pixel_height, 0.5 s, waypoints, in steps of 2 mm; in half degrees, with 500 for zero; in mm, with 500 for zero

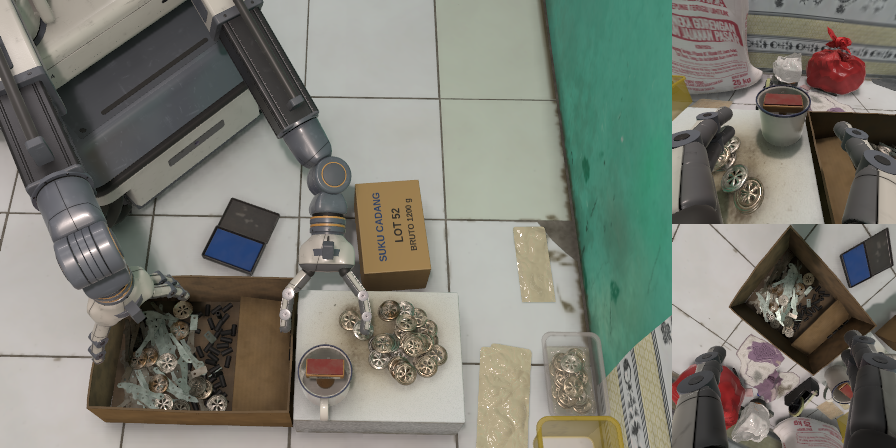R -292 1064 360, 0 100 0, 72 0 69, 126, tips 0 -75 146, 12 74 147, -12 74 147. L -20 1187 396, -2 32 -95, -100 0 2, 112, tips 0 65 145, 12 -64 147, -12 -64 147. Camera 1388, 0 90 44, 100 0 0

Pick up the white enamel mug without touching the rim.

R138320162500500500500 L325335094t500500500i500500500m500500500
